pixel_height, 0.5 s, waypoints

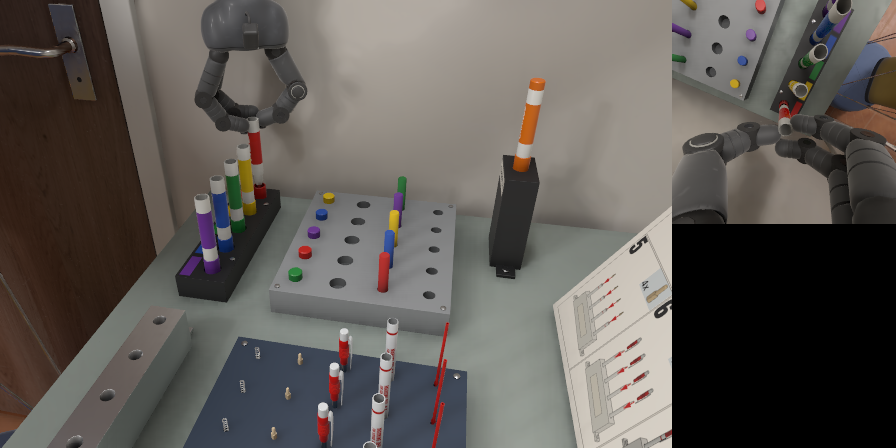R -119 310 732, -1 100 -1, -99 -1 -16, 1, tips 0 -15 159, 15 16 161, -15 0 155. Camera 418, 0 55 84, 100 1 0

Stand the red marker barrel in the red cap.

R253130099500500500499t500510494i500482490m500500500
